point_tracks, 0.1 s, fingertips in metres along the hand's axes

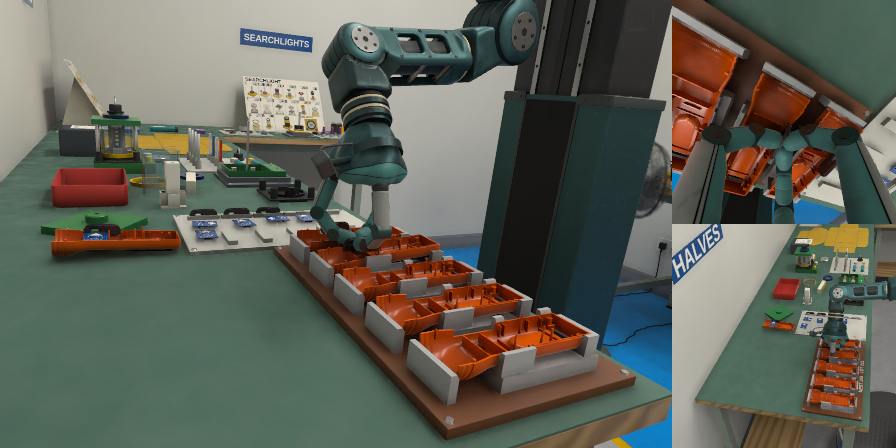R 25 30 618, -11 94 33, -41 -34 84, 2, tips 0 -12 136, 7 4 135, -7 4 134. Base. Camera 225, 8 -96 -27
0: (366.4, 155.3, 0.579)
1: (358.1, 249.5, 0.609)
2: (350.7, 243.1, 0.627)
3 thumb: (0.000, -0.012, 0.136)
4 index: (0.007, 0.004, 0.135)
5 middle: (-0.007, 0.004, 0.134)
base: (0.000, 0.000, 0.000)

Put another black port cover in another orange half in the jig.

0: (367.2, 156.1, 0.579)
1: (359.4, 250.6, 0.608)
2: (350.9, 243.2, 0.629)
3 thumb: (0.000, -0.014, 0.136)
4 index: (0.009, 0.005, 0.135)
5 middle: (-0.009, 0.005, 0.134)
